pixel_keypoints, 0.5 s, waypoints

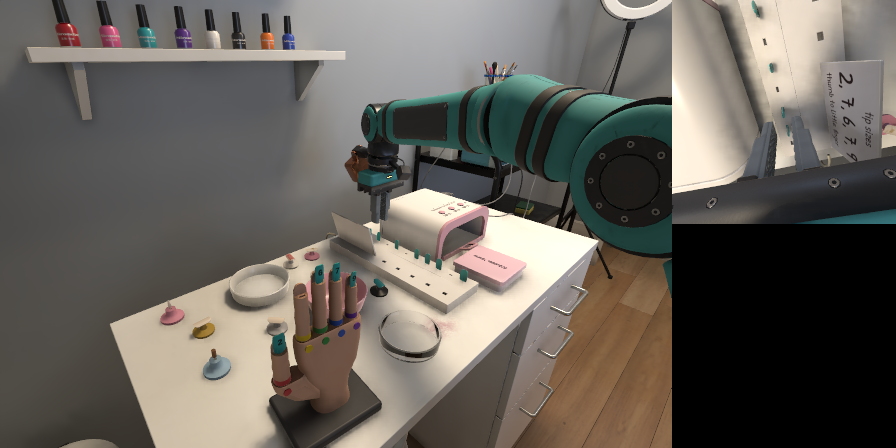R 108 -18 858, 1 91 41, -77 27 -58, 18. Camera 435, -1 -91 -42

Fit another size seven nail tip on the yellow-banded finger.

R543441521547506521537512521
